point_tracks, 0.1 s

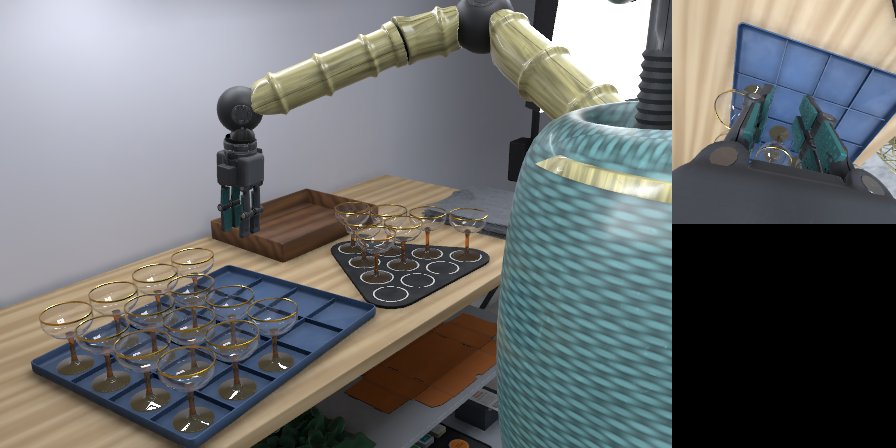R -191 -2 1376, -5 92 39, 82 26 -52, 36. Camera 631, -3 -94 -34
0: (239.4, 164.8, 1.330)
1: (229.4, 218.4, 1.390)
2: (250.0, 225.6, 1.362)

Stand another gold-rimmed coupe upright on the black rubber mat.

0: (214.6, 169.2, 1.316)
1: (205.4, 222.8, 1.378)
2: (225.7, 230.4, 1.349)
